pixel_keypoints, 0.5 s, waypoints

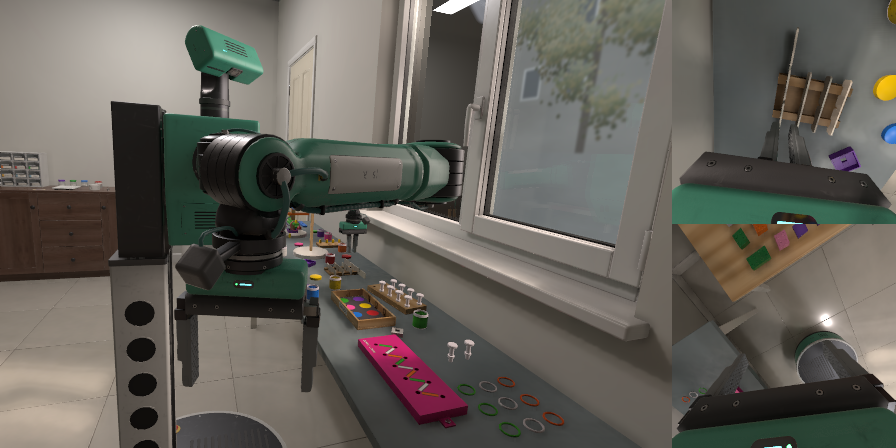R -91 156 389, -5 98 18, -100 -5 -1, 110. L 67 110 1606, -5 98 18, -93 2 -36, 14. Base. Camera 494, 6 -98 -19

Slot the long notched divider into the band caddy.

R413556500 L519501489514542489521541489 B500500500
